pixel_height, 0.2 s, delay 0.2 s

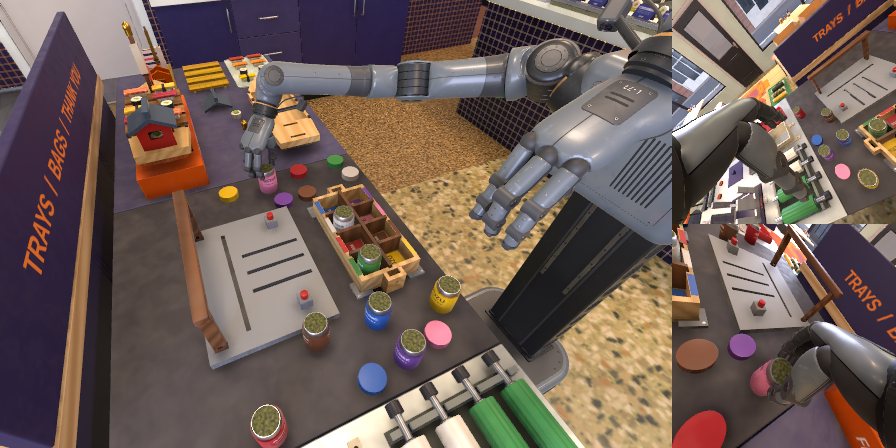R -190 548 722, 0 100 0, -43 0 -90, 43, tips 17 15 124, 26 75 125, 6 73 125, -13 40 66. L 214 245 267, 0 100 0, 91 0 43, 96, tips 17 13 122, 29 -106 123, 6 -107 125, -18 -107 121. Base. Camera 620, 0 73 69, 100 -1 0

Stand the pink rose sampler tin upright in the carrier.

R264167072500500500482t500509499i500495499m500495498r500501498 L528200375 B500500500
